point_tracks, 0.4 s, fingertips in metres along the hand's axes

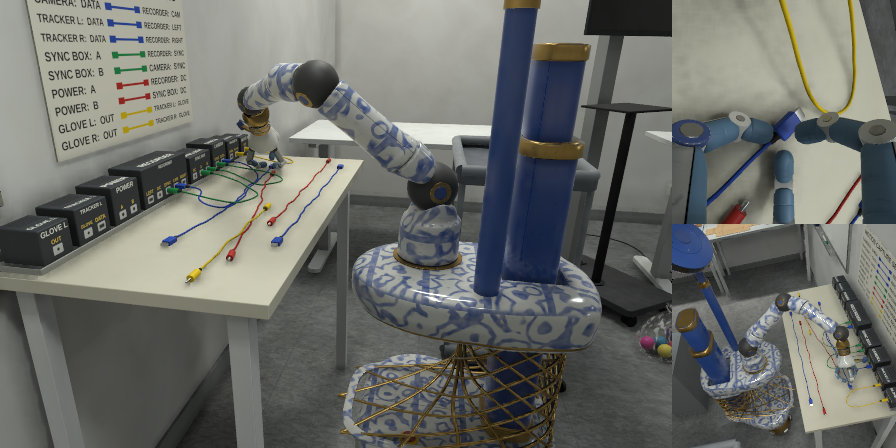R -198 -182 1478, 9 56 82, 93 -35 14, 22, tips 0 -19 133, 16 9 132, -17 9 132. Base. Camera 1156, 1 -94 -35
0: (261.5, 135.1, 1.380)
1: (263.4, 165.3, 1.476)
2: (276.5, 160.7, 1.481)
3 thumb: (0.000, -0.019, 0.133)
4 index: (0.016, 0.009, 0.132)
5 middle: (-0.017, 0.009, 0.132)
base: (0.000, 0.000, 0.000)

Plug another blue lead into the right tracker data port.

0: (262.0, 137.2, 1.383)
1: (264.0, 167.2, 1.479)
2: (276.9, 162.6, 1.485)
3 thumb: (0.000, -0.018, 0.133)
5 middle: (-0.017, 0.010, 0.132)
